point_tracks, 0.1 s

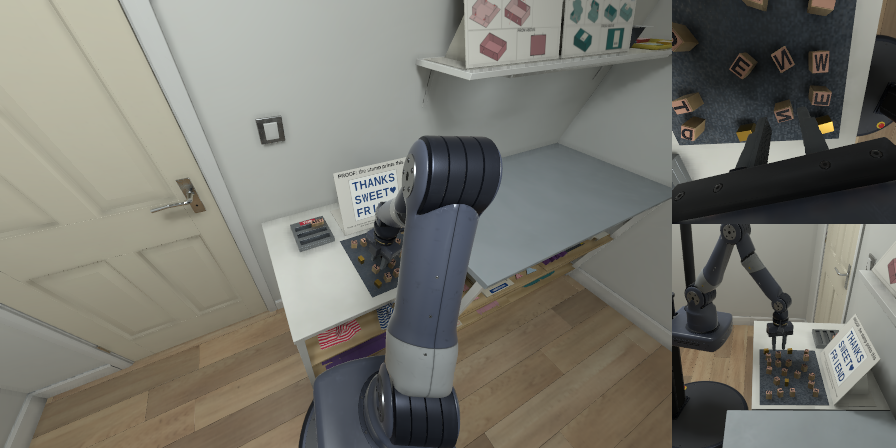R 148 131 782, 0 70 71, 59 58 -56, 34. Base. Camera 702, 0 -71 -70
0: (382.9, 237.9, 0.696)
1: (372.3, 255.3, 0.797)
2: (383.0, 265.7, 0.767)
base: (0.000, 0.000, 0.000)

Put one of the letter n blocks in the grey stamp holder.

0: (382.2, 239.1, 0.701)
1: (371.6, 256.4, 0.801)
2: (382.4, 266.6, 0.771)
